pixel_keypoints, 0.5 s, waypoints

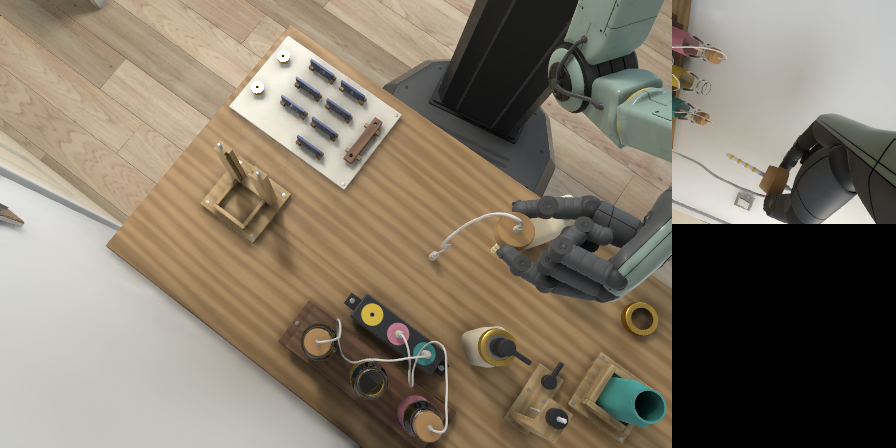R 196 9 601, -91 -27 32, -35 90 -26, 18, tips 23 31 148, 22 81 150, 8 54 76, -13 51 68. Camera 1032, 0 -19 -98

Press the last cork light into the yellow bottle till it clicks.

R696664657592666631594694638t503540484i506459482m500499501r500499501
